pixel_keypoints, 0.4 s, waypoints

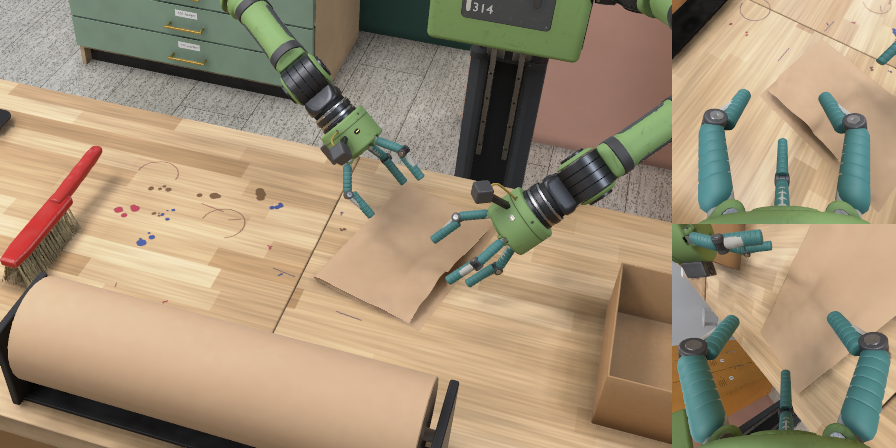R 100 -49 1458, 64 76 10, -75 65 -16, 102. L 169 62 1349, -77 56 32, -46 -82 33, 84. Camera 1021, 2 -74 -67

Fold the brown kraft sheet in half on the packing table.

R490312491569363491510439491 L690435463602455474642562466
